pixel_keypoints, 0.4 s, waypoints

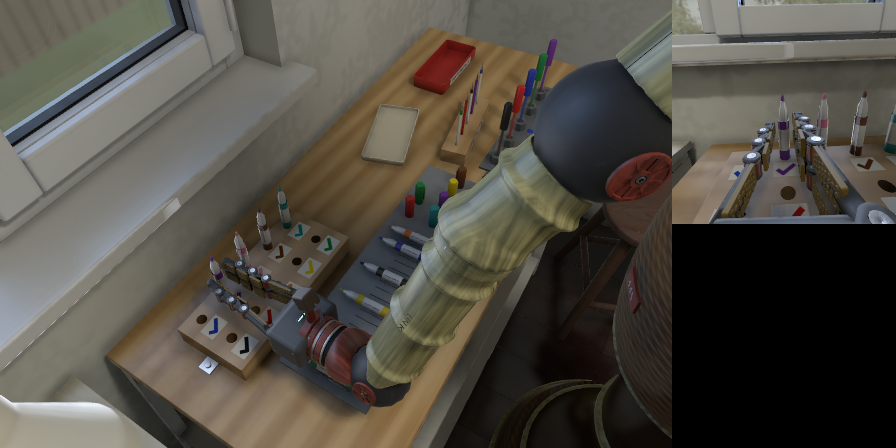R -166 87 822, -81 -39 45, 58 -64 50, 24. Camera 755, -6 -65 -76

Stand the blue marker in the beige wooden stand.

R471622431419584492441563483
